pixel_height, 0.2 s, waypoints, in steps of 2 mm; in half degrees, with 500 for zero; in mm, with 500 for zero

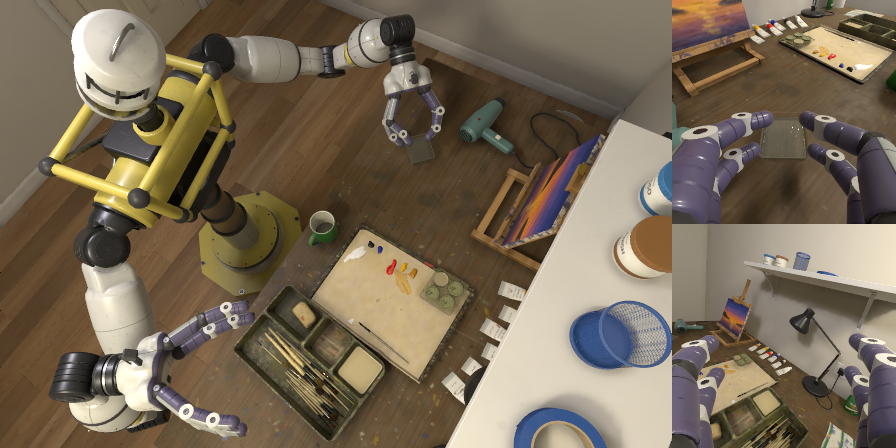R -300 871 28, 100 7 7, 9 -28 -96, 202, tips 29 -117 235, 29 116 235, -29 116 235, -29 -116 235. L 141 1194 752, 17 59 -79, -98 0 -21, 39, tips 29 35 231, 29 -29 230, -29 -52 234, -29 53 234. Camera 2075, -10 93 35, 99 11 0

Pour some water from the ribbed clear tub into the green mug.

R237364602 L411136453500501500492t500496499i500506498m500530493r500470493
